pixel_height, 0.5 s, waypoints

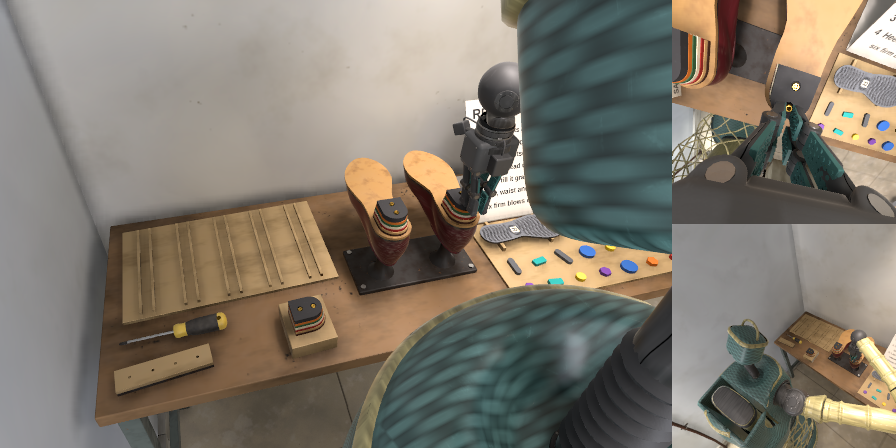R 287 594 729, 0 100 0, 96 0 28, 8. Base. Camera 822, 2 67 74, 100 -3 0

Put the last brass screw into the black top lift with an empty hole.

R473200227500501500515 B501500500
